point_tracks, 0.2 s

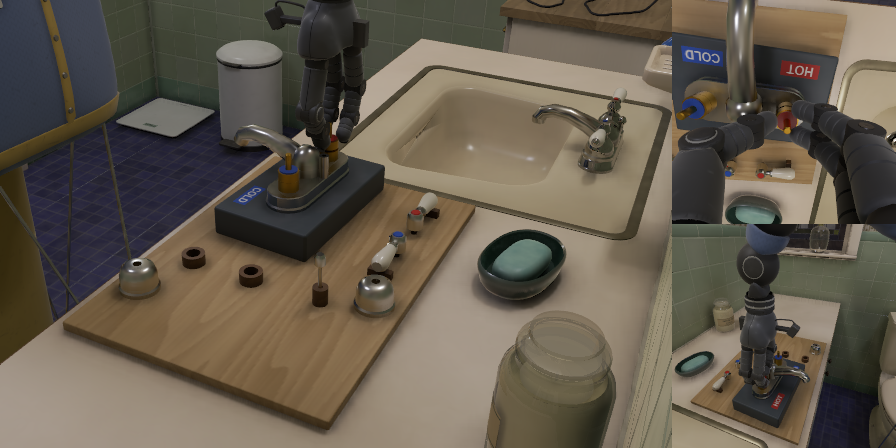R -11 -124 1035, -3 85 52, 42 -47 78, 13, tips 0 -19 177, 15 17 179, -15 17 178. Camera 543, 3 -86 -52
0: (328.7, 40.8, 0.972)
1: (321.4, 133.8, 1.022)
2: (332.1, 124.4, 1.048)
3: (0.000, -0.019, 0.177)
4: (0.015, 0.017, 0.179)
5: (-0.015, 0.017, 0.178)

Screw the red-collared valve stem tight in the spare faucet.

0: (328.1, 43.7, 0.974)
1: (317.2, 134.6, 1.028)
2: (334.2, 129.0, 1.045)
3: (0.000, -0.016, 0.176)
5: (-0.015, 0.015, 0.177)
